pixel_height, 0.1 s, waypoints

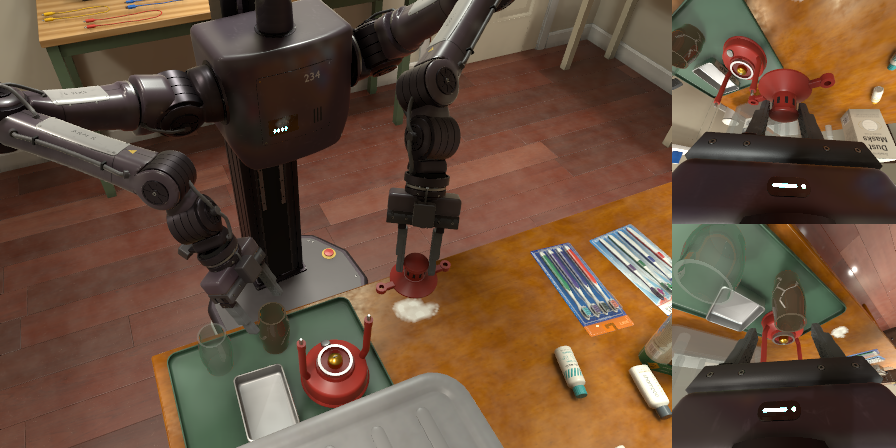R -121 786 546, 46 87 -20, 39 0 92, 78. L 135 679 556, -7 87 -49, 99 0 -14, 40. Base. Camera 915, 1 72 69, 100 -1 0

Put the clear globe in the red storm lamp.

R221321137500500501500 L415264237501499500487 B500500500
